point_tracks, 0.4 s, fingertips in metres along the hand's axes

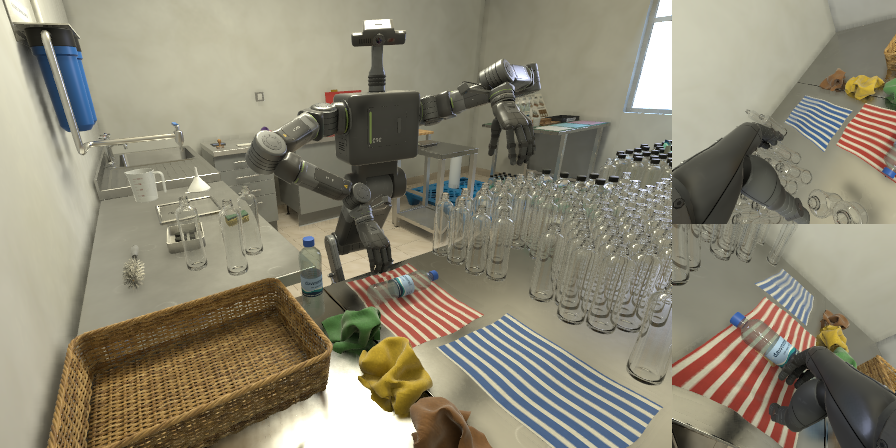R 133 126 1104, 4 92 38, 46 32 -83, 35, tips 15 22 124, 21 72 125, 4 73 125, -12 73 122, -28 75 109. L 443 -181 949, 4 92 38, -12 -37 92, 96, tips 15 12 123, 21 -106 124, 4 -106 125, -13 -107 122, -28 -104 102. Base. Camera 604, -4 -92 -38
0: (378.2, 228.1, 1.058)
1: (373.1, 260.1, 1.127)
2: (383.1, 267.6, 1.081)
3 thumb: (0.015, 0.022, 0.124)
4 index: (0.021, 0.072, 0.125)
5 middle: (0.004, 0.073, 0.125)
6 ring: (-0.012, 0.073, 0.122)
7 little: (-0.028, 0.075, 0.109)
10: (508.2, 107.5, 0.904)
11: (490.4, 150.7, 1.003)
12: (514.6, 159.3, 0.896)
13 thumb: (0.015, 0.012, 0.123)
14 index: (0.021, -0.106, 0.124)
15 middle: (0.004, -0.106, 0.125)
16 ring: (-0.013, -0.107, 0.122)
17 little: (-0.028, -0.104, 0.102)
base: (0.000, 0.000, 0.000)

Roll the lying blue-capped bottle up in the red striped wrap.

0: (375.1, 228.1, 1.055)
1: (371.1, 260.2, 1.124)
2: (381.2, 267.5, 1.078)
7 little: (-0.027, 0.075, 0.109)
10: (500.4, 111.1, 0.906)
11: (482.5, 153.9, 1.003)
12: (506.6, 162.7, 0.900)
13 thumb: (0.015, 0.006, 0.125)
14 index: (0.021, -0.103, 0.125)
15 middle: (0.004, -0.104, 0.125)
16 ring: (-0.013, -0.103, 0.122)
17 little: (-0.028, -0.101, 0.104)
